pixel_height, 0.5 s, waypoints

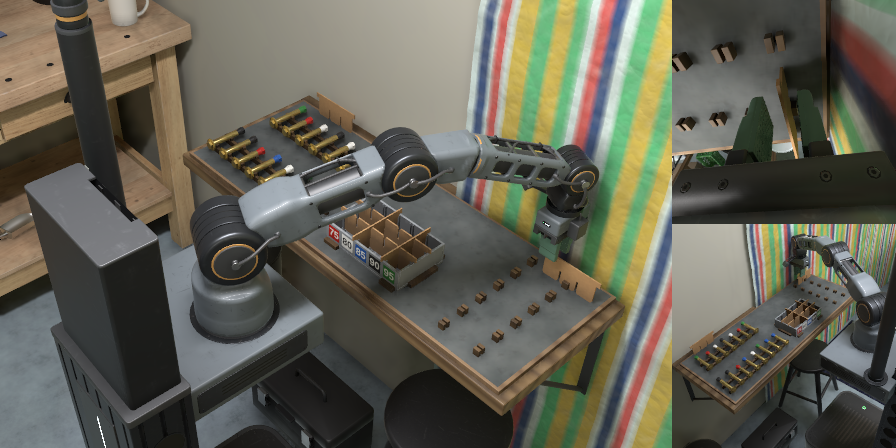R 433 1132 1266, -1 100 0, 75 0 66, 26. Base. Camera 1216, 1 65 76, 100 -1 0

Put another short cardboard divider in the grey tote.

R552253069500500499501
